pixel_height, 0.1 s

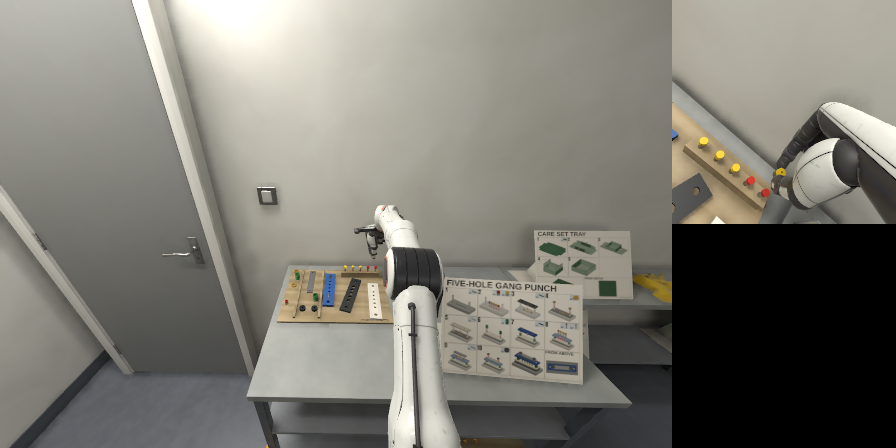R 172 615 881, 7 100 2, -9 -1 100, 0, tips 19 52 176, 23 83 177, 9 63 92, -14 60 82, -31 59 74. Base. Camera 756, 0 46 89, 100 0 0

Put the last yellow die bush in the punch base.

R382253141500510499500t501505499i501495499m500499500r500500500l501500500 B500500500
